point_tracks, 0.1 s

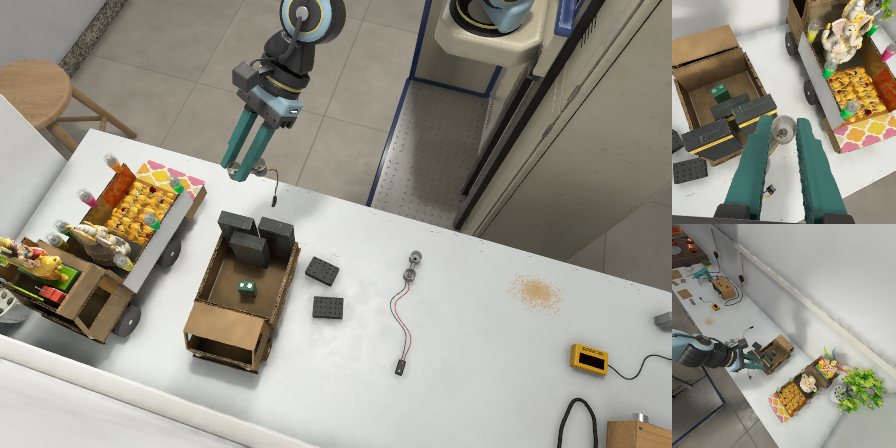R -151 -86 677, -51 73 46, -71 -66 26, 21. Camera 816, 1 -42 -91
0: (269.7, 97.4, 0.622)
1: (243.6, 174.5, 0.672)
2: (225.8, 157.5, 0.683)

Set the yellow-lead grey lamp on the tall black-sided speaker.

0: (253.7, 120.6, 0.616)
1: (227.7, 195.9, 0.666)
2: (212.1, 181.2, 0.675)
